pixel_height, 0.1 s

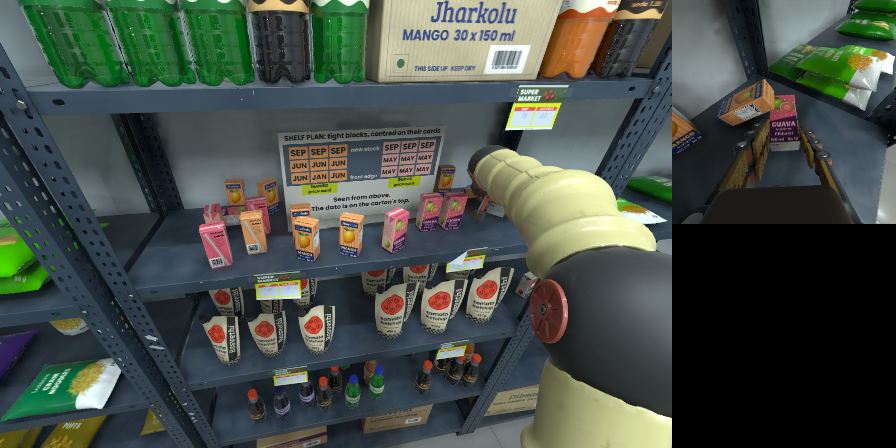R 462 367 685, 54 62 57, 73 -1 -68, 45. Base. Head -10 32. Camera 400, 0 53 85, 100 0 0

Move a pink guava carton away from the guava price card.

R500204034500500500491 B500500500 E500501
